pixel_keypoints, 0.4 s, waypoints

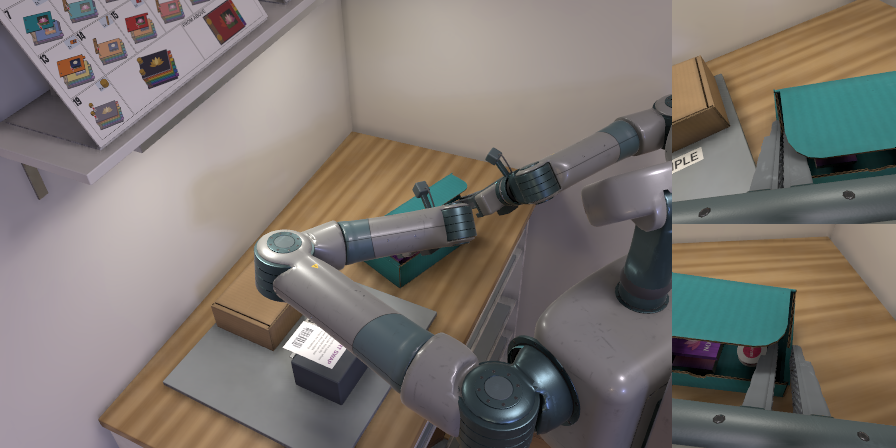R 290 -47 1623, -42 14 90, 77 -46 43, 16. L 114 37 1542, -42 14 90, 77 -47 43, 2. Base. Camera 1161, -9 -75 -66

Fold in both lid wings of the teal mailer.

R683438495645462494655450495 L579513500553521499548526501 B500500500
